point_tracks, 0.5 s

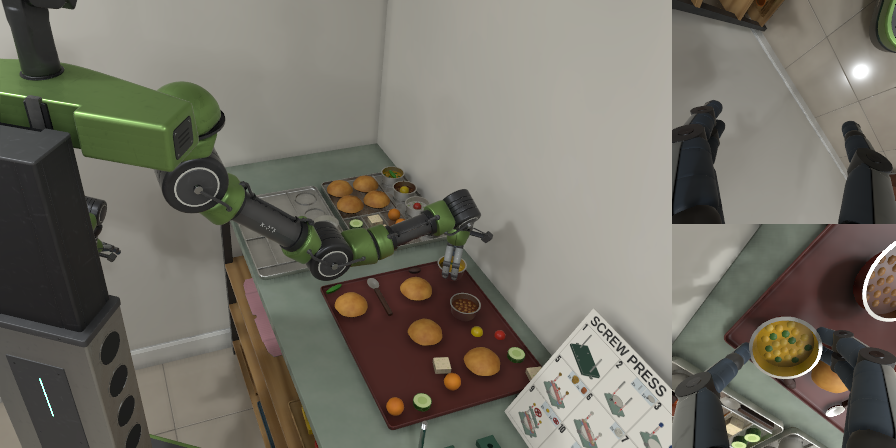R 307 105 1709, -3 80 60, -30 56 -77, 67, tips 0 -42 145, 12 42 147, -12 42 146. L -692 136 1916, 0 52 85, -36 80 -49, 126, tips 0 75 145, 12 -74 147, -12 -74 147. Base. Camera 2002, 3 -80 -59
0: (458.2, 226.6, 1.637)
1: (454.4, 253.3, 1.742)
2: (449.0, 273.3, 1.676)
3: (0.000, -0.042, 0.145)
4: (0.012, 0.042, 0.147)
5: (-0.012, 0.042, 0.146)
10: (86.6, 249.3, 1.814)
11: (86.4, 290.2, 1.880)
12: (112.9, 249.0, 1.952)
13: (0.000, 0.075, 0.145)
14: (0.012, -0.074, 0.147)
15: (-0.012, -0.074, 0.147)
base: (0.000, 0.000, 0.000)

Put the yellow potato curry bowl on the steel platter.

0: (430.4, 193.9, 1.656)
1: (426.8, 223.6, 1.756)
2: (423.6, 239.4, 1.700)
3: (0.000, -0.032, 0.144)
4: (0.012, 0.034, 0.146)
5: (-0.012, 0.034, 0.146)
10: (86.5, 249.3, 1.814)
11: (86.4, 290.3, 1.880)
12: (112.8, 249.0, 1.952)
